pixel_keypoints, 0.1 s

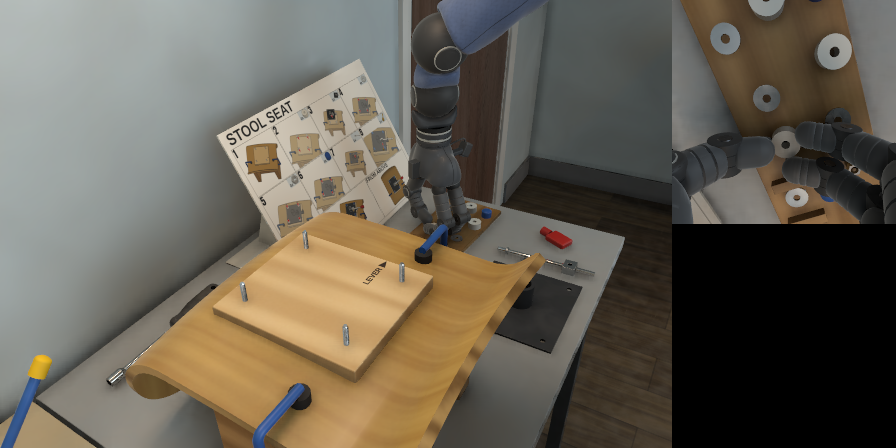R 182 7 1092, 7 84 54, 48 45 -76, 10, tips 0 -19 158, 15 18 161, -15 10 159. Base. Camera 625, -7 -84 -54

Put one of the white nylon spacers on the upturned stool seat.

R596409489591491486597498493t500502499i500496499m500500500 B500500500
